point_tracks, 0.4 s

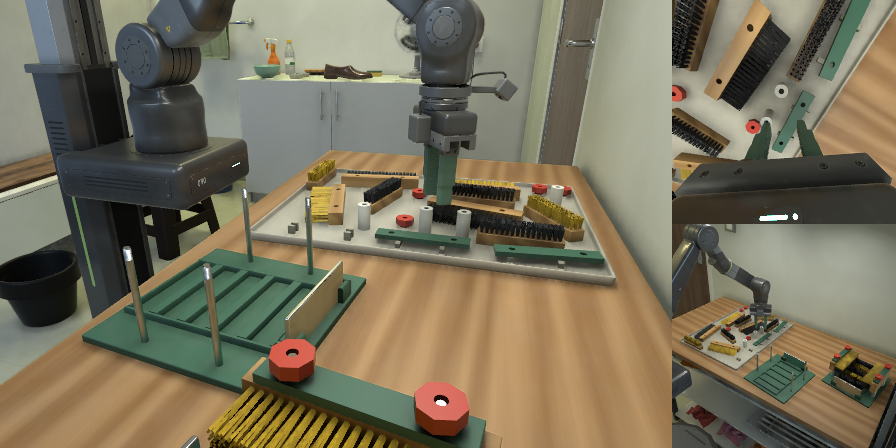R 150 -48 684, 1 93 38, 23 36 -90, 36. Base. Camera 301, -1 -92 -38
0: (442.6, 107.7, 0.639)
1: (428.4, 185.0, 0.710)
2: (444.6, 196.4, 0.659)
base: (0.000, 0.000, 0.000)

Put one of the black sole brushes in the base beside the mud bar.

0: (467.4, 102.2, 0.703)
1: (456.6, 173.1, 0.775)
2: (463.4, 183.4, 0.723)
